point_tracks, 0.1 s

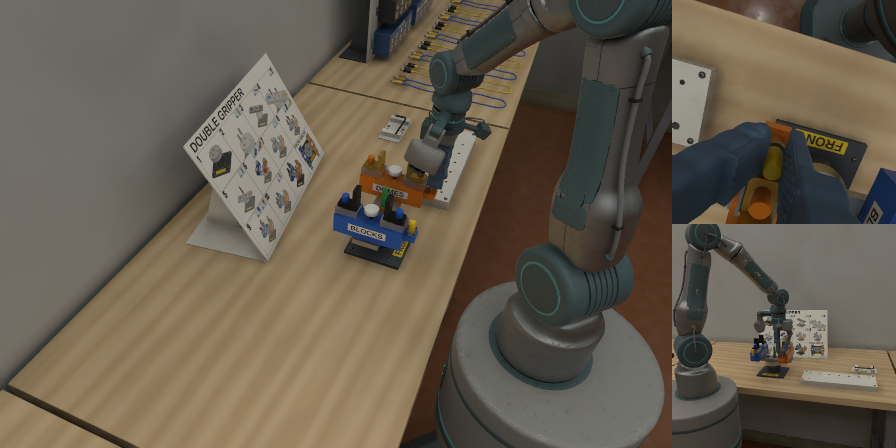R 209 -89 1126, -3 74 67, -40 61 -69, 11. Base. Camera 1695, 3 -74 -67
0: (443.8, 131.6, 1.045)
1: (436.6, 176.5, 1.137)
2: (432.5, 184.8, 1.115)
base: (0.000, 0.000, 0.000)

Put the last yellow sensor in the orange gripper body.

0: (443.5, 133.5, 1.047)
1: (435.6, 179.6, 1.135)
2: (433.0, 184.9, 1.121)
